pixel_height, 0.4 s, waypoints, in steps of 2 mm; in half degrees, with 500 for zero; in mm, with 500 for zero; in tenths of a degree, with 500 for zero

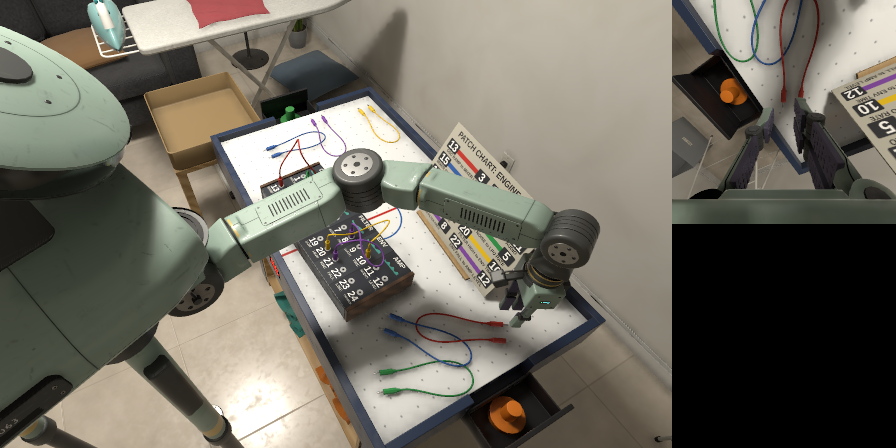R 358 759 385, 0 100 0, 3 0 100, 26. Base. Camera 1660, 0 78 63, 100 0 0

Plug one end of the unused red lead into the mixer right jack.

R495336389499505500500 B500500500
